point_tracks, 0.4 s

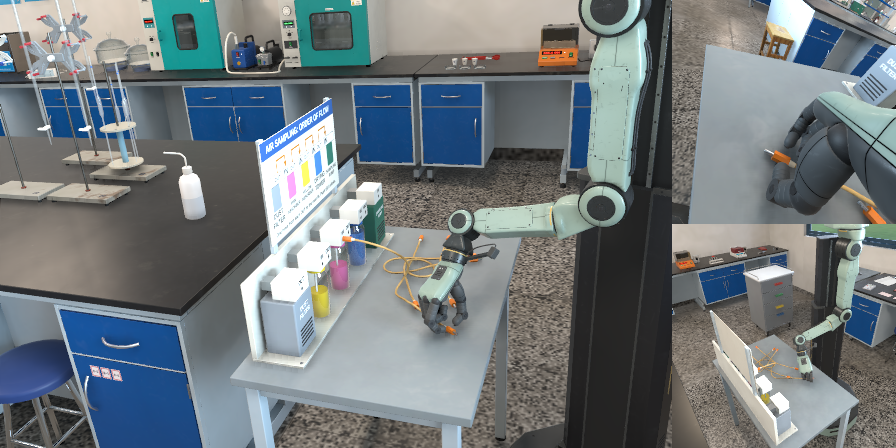R 278 259 1590, 21 95 22, -83 29 -48, 13, tips 22 33 128, 23 79 130, 8 52 89, -13 48 80. Base. Camera 895, -9 -92 -39
0: (439.7, 282.8, 1.564)
1: (453.1, 325.9, 1.598)
2: (443.1, 330.8, 1.582)
3: (0.022, 0.033, 0.128)
4: (0.023, 0.079, 0.130)
5: (0.008, 0.052, 0.089)
6: (-0.013, 0.048, 0.080)
base: (0.000, 0.000, 0.000)

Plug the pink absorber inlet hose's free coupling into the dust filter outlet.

0: (439.7, 285.8, 1.568)
1: (452.4, 329.0, 1.601)
2: (443.4, 333.4, 1.587)
3: (0.022, 0.037, 0.127)
4: (0.024, 0.076, 0.129)
5: (0.008, 0.052, 0.088)
6: (-0.013, 0.048, 0.079)
